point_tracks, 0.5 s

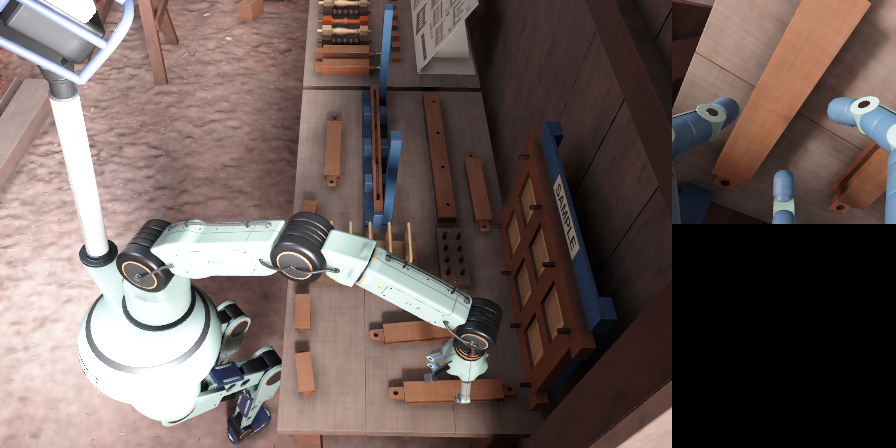R 259 330 1269, 0 59 81, -3 -81 59, 73, tips 0 -45 147, 38 22 147, -38 22 147. Base. Camera 1289, 0 -59 -81
0: (465.1, 353.0, 1.172)
1: (458.3, 397.0, 1.242)
2: (451.7, 355.5, 1.297)
3: (0.000, -0.045, 0.147)
4: (0.038, 0.022, 0.147)
5: (-0.038, 0.022, 0.147)
base: (0.000, 0.000, 0.000)

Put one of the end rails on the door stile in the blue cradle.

0: (461.8, 361.5, 1.201)
1: (455.4, 404.2, 1.271)
2: (449.0, 363.1, 1.326)
3: (0.000, -0.044, 0.146)
4: (0.039, 0.022, 0.147)
5: (-0.039, 0.022, 0.147)
